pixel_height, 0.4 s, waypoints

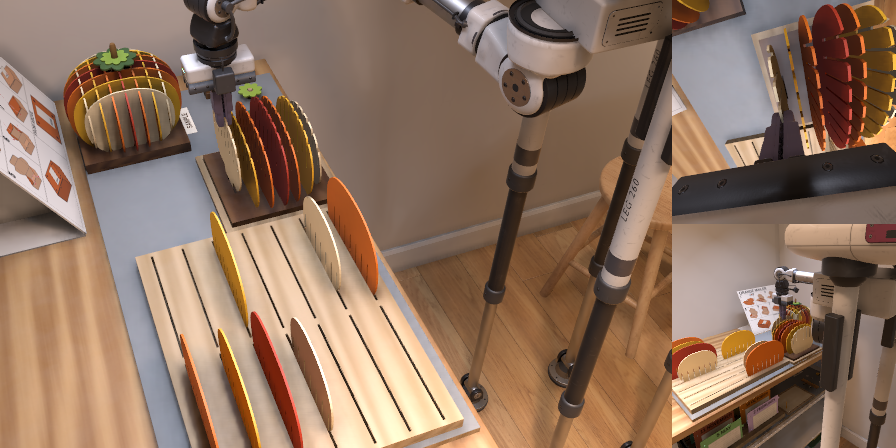R -186 833 1134, 0 100 0, 93 0 36, 2. Base. Camera 1016, 0 69 72, 100 -1 0

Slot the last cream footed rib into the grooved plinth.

R224123170500500500498 B500500500
